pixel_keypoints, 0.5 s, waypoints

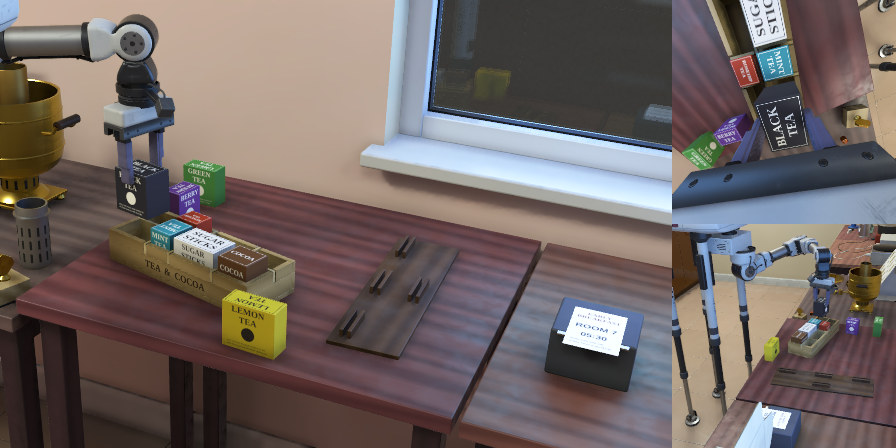R -323 -88 1572, -4 91 41, -60 31 -74, 53. Base. Camera 750, 5 -91 -41

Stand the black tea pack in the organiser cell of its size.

R304353510322446508292463511 B500500500
